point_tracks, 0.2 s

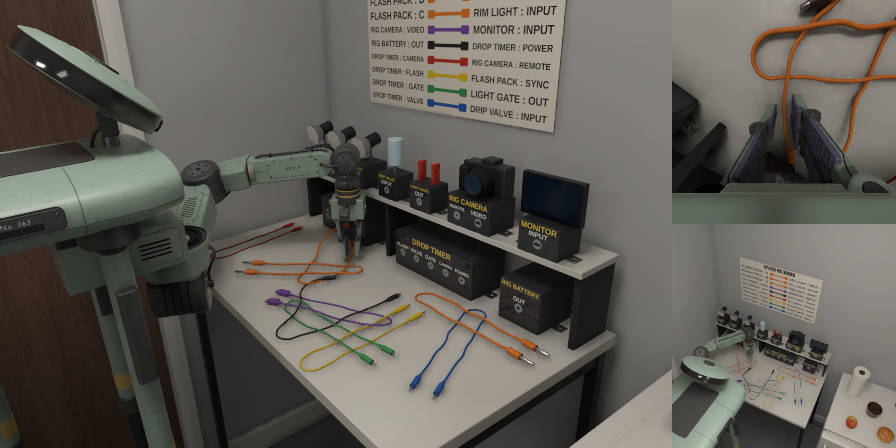R 39 66 1422, 6 92 38, -98 -1 17, 19. Base. Camera 630, -6 -93 -37
0: (347.6, 205.5, 1.377)
1: (357.1, 248.3, 1.418)
2: (342.6, 248.0, 1.425)
base: (0.000, 0.000, 0.000)

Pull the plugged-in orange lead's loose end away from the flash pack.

0: (347.8, 208.8, 1.380)
1: (357.2, 251.4, 1.422)
2: (342.8, 251.1, 1.429)
